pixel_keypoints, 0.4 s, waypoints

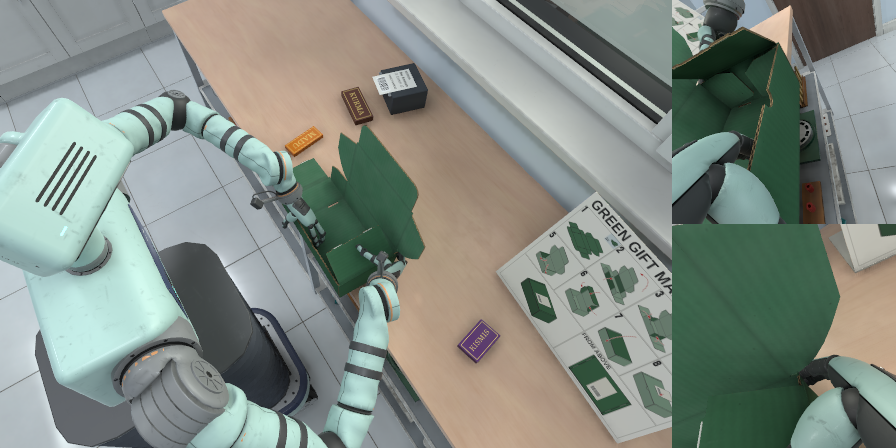R 100 60 1024, -40 -54 74, 84 10 53, 81, tips 15 -18 99, 18 97 99, 4 99 100. L -90 26 1124, -16 58 80, -88 -45 15, 81, tips 13 9 103, 18 -90 104, 5 -91 104. Base. Camera 1021, -4 -47 -88

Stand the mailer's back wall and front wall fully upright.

R558579502519538525557540506t499500500i500500501m499496501 L470473503448501502481528504t500500500i500499499m498501501 B500500500
